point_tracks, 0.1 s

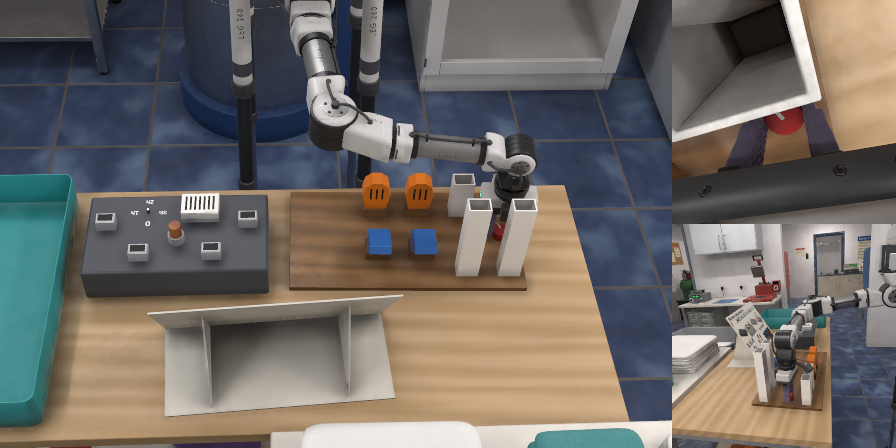R 344 14 1996, -3 65 76, 100 7 -3, 32. Base. Camera 1541, 3 -65 -76
0: (509.0, 190.6, 1.906)
1: (486.9, 228.6, 1.997)
2: (512.0, 230.4, 1.996)
base: (0.000, 0.000, 0.000)

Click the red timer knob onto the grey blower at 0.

0: (509.2, 186.9, 1.897)
1: (489.4, 225.5, 1.988)
2: (509.8, 226.9, 1.987)
